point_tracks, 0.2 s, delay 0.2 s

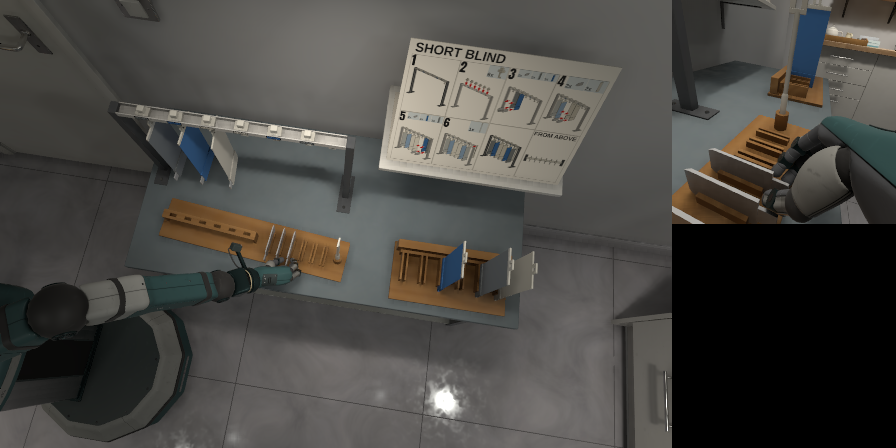R -140 107 1296, 15 -27 95, 97 23 -9, 15, tips 15 32 125, 21 62 125, 4 62 125. Base. Camera 1316, 1 -27 -96
0: (273.6, 277.2, 1.182)
1: (279.5, 259.4, 1.297)
2: (291.5, 262.3, 1.294)
3: (0.015, 0.032, 0.125)
4: (0.021, 0.062, 0.125)
5: (0.004, 0.062, 0.125)
base: (0.000, 0.000, 0.000)

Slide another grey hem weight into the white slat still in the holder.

0: (273.7, 276.9, 1.182)
1: (281.2, 259.6, 1.297)
2: (290.0, 261.7, 1.295)
3: (0.015, 0.038, 0.125)
4: (0.021, 0.058, 0.125)
5: (0.004, 0.057, 0.125)
